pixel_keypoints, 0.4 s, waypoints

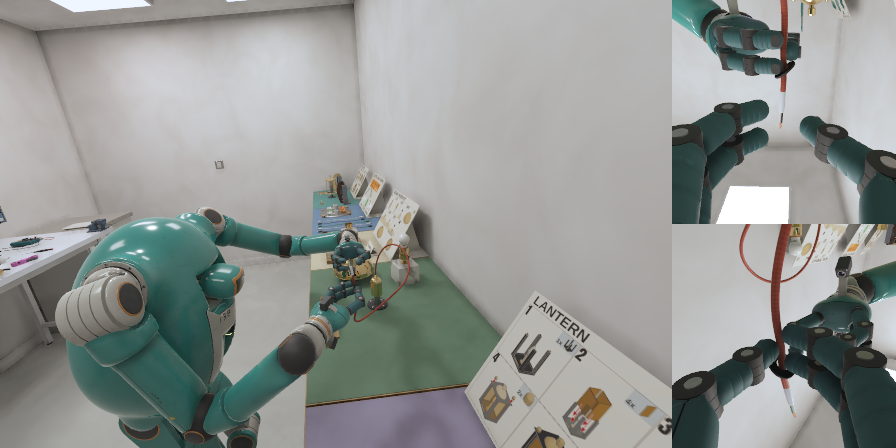R 41 167 758, 49 -35 80, -86 -5 51, 2, tips 0 -12 146, 12 7 148, -12 7 148. L 42 106 818, 0 22 -98, 98 -18 -4, 22, tips 0 20 146, 12 -19 147, -12 -19 147. Base. Camera 643, -10 -95 -30

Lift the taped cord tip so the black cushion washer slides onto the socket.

R491639500518597503512596498t500509496i500494497m500494497 L514540500524555497506561500t500500500i500499500m500499500
